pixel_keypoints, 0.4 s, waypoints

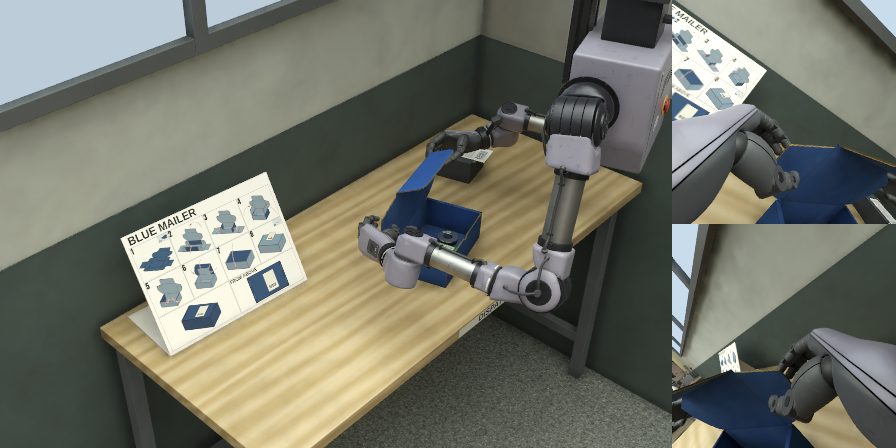R 284 -182 2440, -56 68 -47, -83 -40 39, 32, tips 15 23 124, 23 70 125, 5 71 126, -13 70 122, -33 72 109. L 119 3 2187, 32 -29 90, 93 29 -23, 32, tips 15 -23 124, 23 -70 125, 5 -70 125, -13 -71 122, -33 -71 109. Base. Camera 1451, -1 -82 -58

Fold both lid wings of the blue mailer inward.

R623361499608406500594396499t500504500i500496500m500496500r501496500l500496500 L533521501556504501539495500t500498500i500503500m500503500r500505500l500503500
